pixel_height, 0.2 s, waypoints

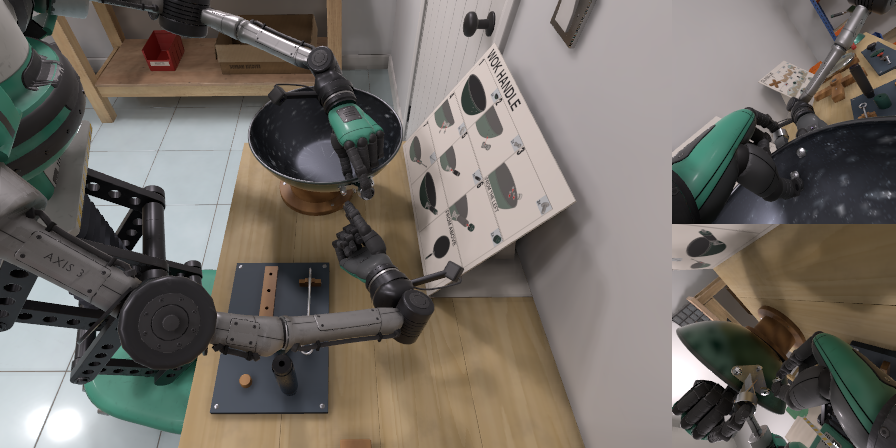R 18 537 459, -44 -47 76, -12 87 47, 0, tips 16 36 124, 16 56 126, 7 45 63, -10 43 56, -22 42 51. L 32 502 489, 19 87 -46, -32 50 80, 44, tips 15 -9 124, 15 -92 125, 6 -45 63, -10 -43 56, -22 -42 51. Base. Camera 646, -1 78 62, 100 1 0

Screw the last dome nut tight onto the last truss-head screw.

R351208106500508517500t501511497i502488496m500500500r500500500l500500500 L356184143500500500485t501483499i501515500m500501500r500500500l501501500 B500500500
